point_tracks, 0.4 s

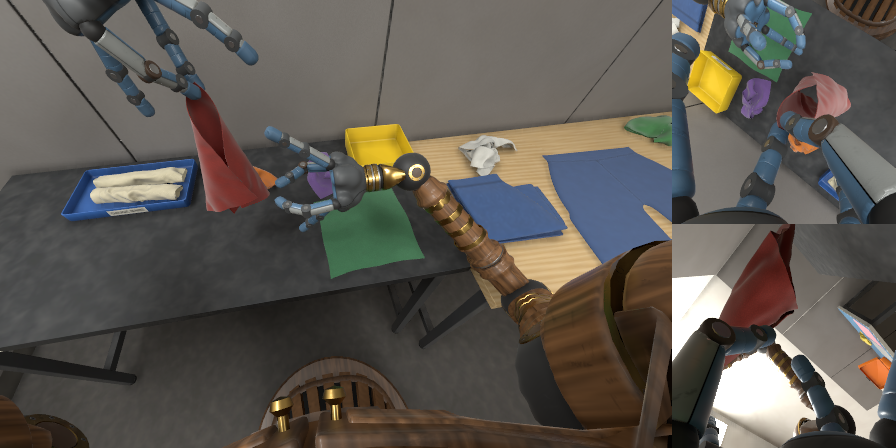R -115 -71 568, -99 15 0, 13 81 -58, 32, tips 0 -26 179, 146 0 158, 0 26 179, -146 0 158. L -229 -221 411, 42 47 78, -7 87 -49, 0, tips 0 8 180, 115 0 177, -2 -8 183, -116 0 177. Base. Head -10 54. Camera 648, 0 -58 -81
0: (336.6, 182.3, 0.568)
1: (282.3, 182.2, 0.583)
2: (282.5, 199.6, 0.553)
3: (0.000, -0.026, 0.179)
4: (0.146, 0.000, 0.158)
5: (0.000, 0.026, 0.179)
6: (-0.146, 0.000, 0.158)
10: (106.7, -4.1, 0.317)
11: (187.9, 87.2, 0.406)
12: (192.3, 79.6, 0.415)
13: (0.000, 0.008, 0.180)
14: (0.115, 0.000, 0.177)
15: (-0.002, -0.008, 0.183)
16: (-0.116, 0.000, 0.177)
base: (0.000, 0.000, 0.000)
head: (-0.172, 0.942)

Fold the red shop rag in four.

0: (336.7, 182.3, 0.568)
1: (282.4, 182.1, 0.583)
2: (282.6, 199.7, 0.553)
3: (0.000, -0.026, 0.178)
10: (107.0, -4.9, 0.317)
11: (188.3, 86.7, 0.405)
12: (192.6, 79.1, 0.415)
13: (0.000, -0.009, 0.171)
14: (0.116, 0.000, 0.177)
15: (0.000, 0.019, 0.168)
